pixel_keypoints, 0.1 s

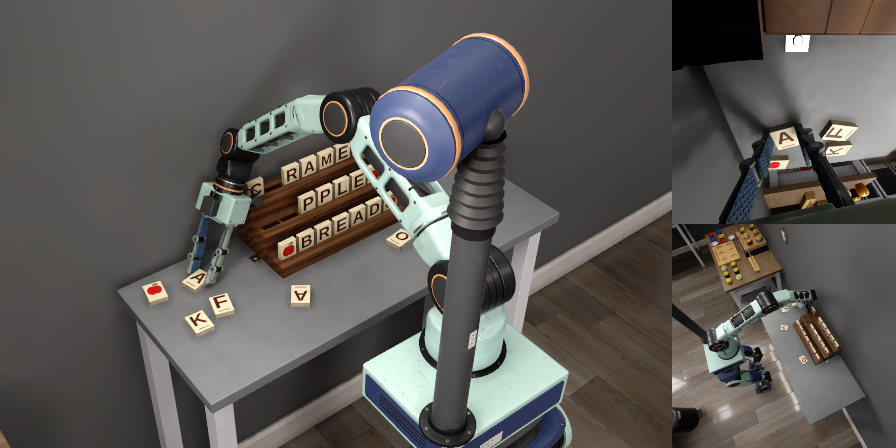R -284 97 1838, -31 92 23, 78 39 -49, 39. Base. Camera 1245, 0 -78 -62

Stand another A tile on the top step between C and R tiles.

R383486498359555497375570499 B500500500
